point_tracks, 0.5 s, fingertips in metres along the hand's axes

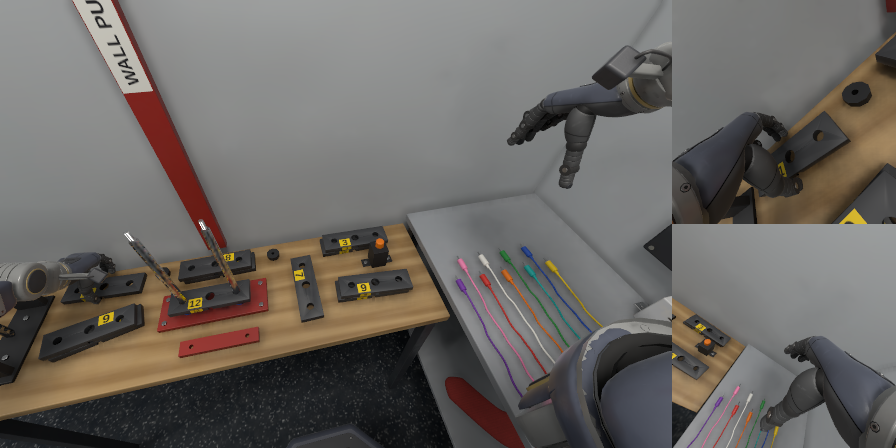R 326 -106 459, 0 67 74, -22 -72 66, 96, tips 15 -12 123, 21 106 124, 4 106 125, -13 107 122, -28 104 102. L -584 150 714, -15 66 73, 17 75 -64, 68, tips 15 -5 124, 24 -89 125, 6 -89 125, -10 -40 66, -21 -39 59. Base. Head -12 48. Camera 1416, 0 -67 -74
0: (587.1, 78.2, 0.370)
1: (565.3, 179.1, 0.421)
2: (515.5, 137.6, 0.497)
3 thumb: (0.015, -0.012, 0.123)
4 index: (0.021, 0.106, 0.124)
5 middle: (0.004, 0.106, 0.125)
6 ring: (-0.013, 0.107, 0.122)
7 little: (-0.028, 0.104, 0.102)
10: (76.2, 255.3, 0.626)
11: (94.3, 299.5, 0.685)
12: (107.0, 268.1, 0.742)
13 thumb: (0.015, -0.005, 0.124)
14 index: (0.024, -0.089, 0.125)
15 middle: (0.006, -0.089, 0.125)
16 ring: (-0.010, -0.040, 0.066)
17 little: (-0.021, -0.039, 0.059)
base: (0.000, 0.000, 0.000)
head: (-0.217, 0.832)

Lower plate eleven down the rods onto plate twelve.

0: (587.6, 78.3, 0.370)
1: (565.6, 179.1, 0.421)
2: (515.8, 137.7, 0.497)
10: (79.5, 258.5, 0.634)
11: (97.1, 301.8, 0.694)
12: (109.3, 270.7, 0.750)
15 middle: (0.006, -0.088, 0.126)
